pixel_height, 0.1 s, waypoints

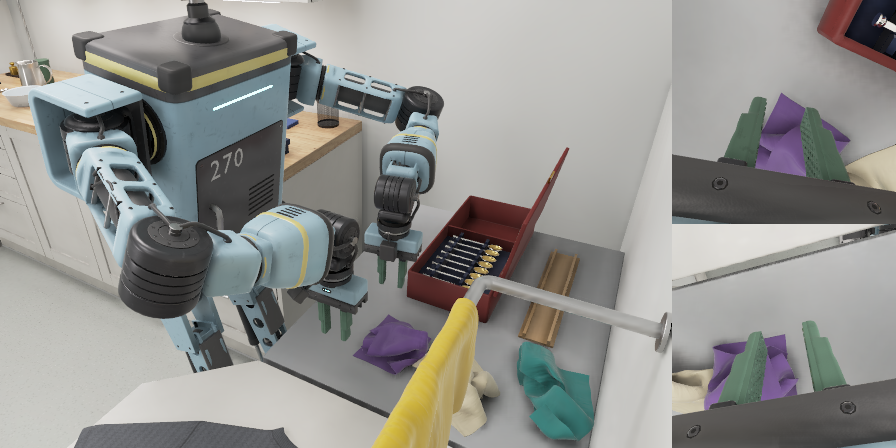R -16 647 720, 0 100 -1, -86 1 52, 32. L 104 661 890, 0 100 1, 93 1 -38, 31. Base. Camera 750, -1 50 86, 100 2 0

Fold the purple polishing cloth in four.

R347330085500500500500 L393291071499515500500 B500500500
